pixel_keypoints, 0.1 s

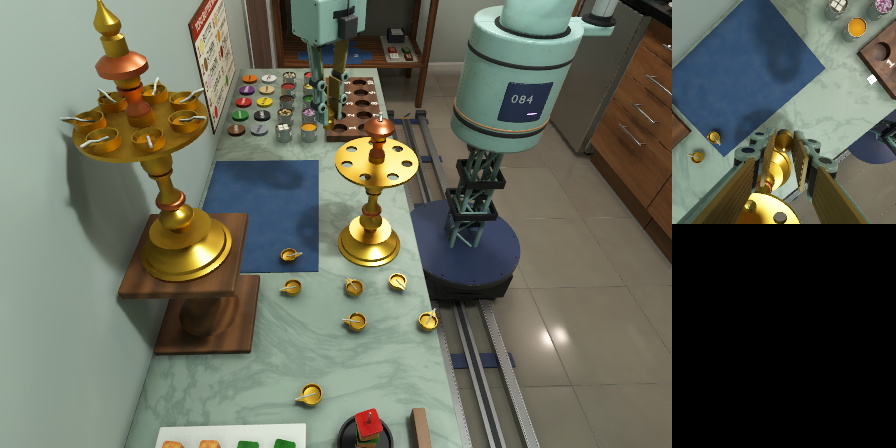R -16 -248 904, -2 71 70, 74 -47 49, 25. Camera 726, 1 -71 -70

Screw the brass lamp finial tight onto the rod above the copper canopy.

R500228445497319456502312445
